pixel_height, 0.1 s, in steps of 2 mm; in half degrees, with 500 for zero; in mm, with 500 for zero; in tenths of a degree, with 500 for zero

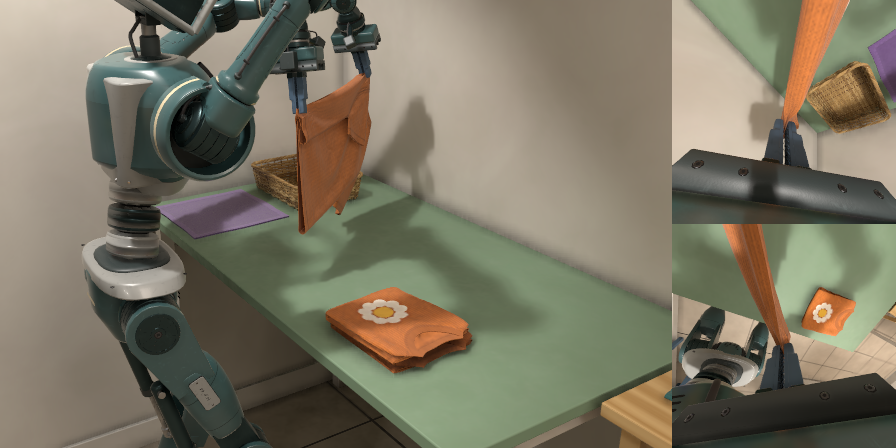R -79 379 1637, 7 97 -23, 93 -14 -33, 4. L 71 380 2037, 26 92 31, -92 13 37, 5. Base. Camera 1579, 0 36 93, 100 1 0

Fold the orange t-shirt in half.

R299107600500500500501 L364071600500500500495 B499515520
